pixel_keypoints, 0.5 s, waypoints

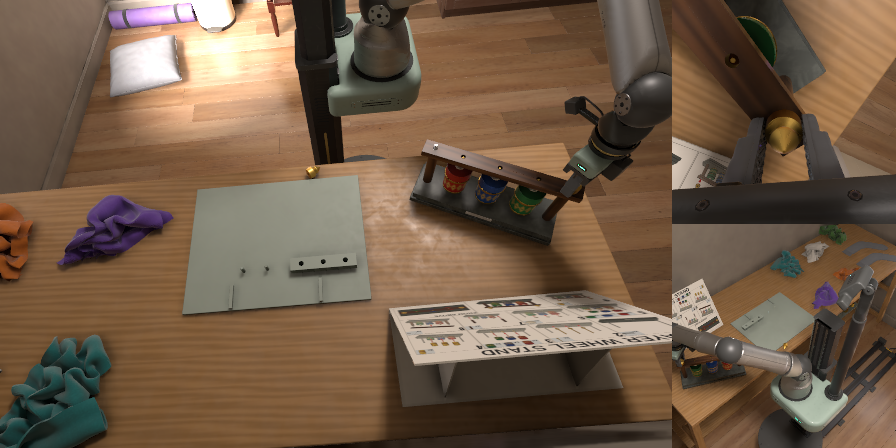R 471 -77 765, 7 47 88, 81 -54 22, 28. Base. Camera 833, -6 -47 -88

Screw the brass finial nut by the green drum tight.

R769383501729445506743437497
